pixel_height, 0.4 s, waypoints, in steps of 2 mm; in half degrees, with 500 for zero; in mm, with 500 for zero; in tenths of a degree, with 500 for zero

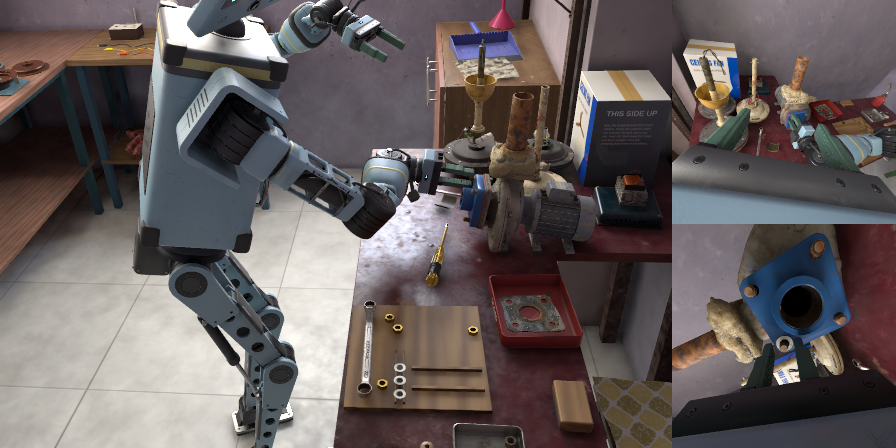R 288 870 1506, 98 15 -14, -13 98 18, 28. L 110 593 1706, 79 39 -48, -52 0 -85, 90. Base. Camera 1773, -3 55 83, 100 6 0

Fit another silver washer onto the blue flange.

R446176457503502506500 L390050590500500500500 B500500500
